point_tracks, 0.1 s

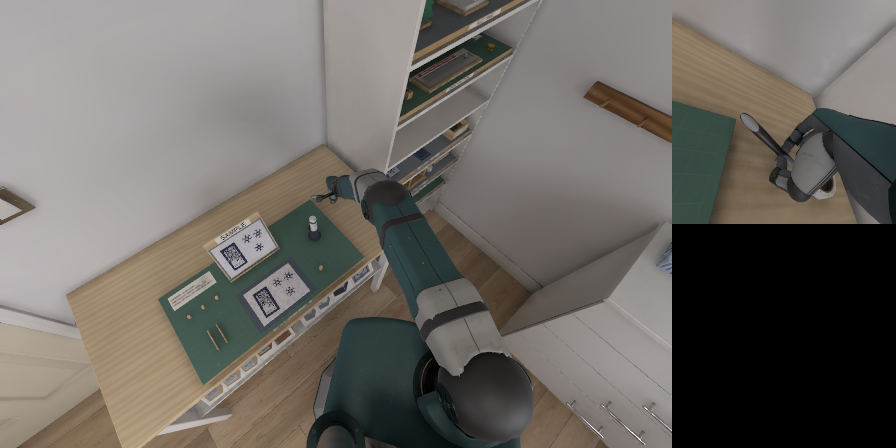R -19 -106 1162, -7 51 86, -19 -85 49, 0, tips 18 35 106, 19 54 107, 7 45 62. Base. Camera 971, 0 -50 -86
0: (332.0, 176.5, 1.060)
1: (330.6, 198.2, 1.157)
2: (329.7, 194.1, 1.167)
3: (0.018, 0.035, 0.106)
4: (0.019, 0.054, 0.107)
5: (0.007, 0.045, 0.062)
base: (0.000, 0.000, 0.000)

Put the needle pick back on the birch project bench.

0: (329.7, 172.8, 1.031)
1: (328.4, 195.4, 1.128)
2: (327.4, 191.2, 1.138)
3: (0.019, 0.042, 0.103)
4: (0.020, 0.047, 0.104)
5: (0.007, 0.045, 0.063)
